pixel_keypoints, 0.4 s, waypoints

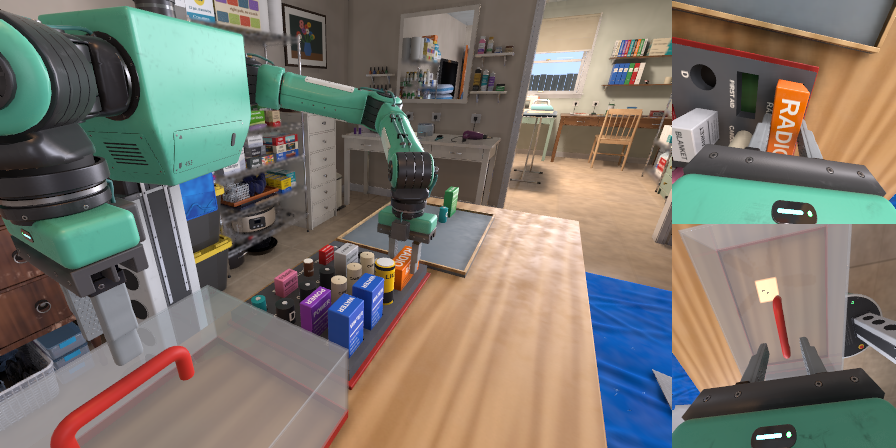R -201 98 286, 2 92 39, -85 -20 50, 46. L 147 88 706, 1 92 39, 85 20 -49, 36. Camera 608, -1 -92 -39

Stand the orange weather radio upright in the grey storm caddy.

R227473500295686495256643503 L570483500580566496552553504
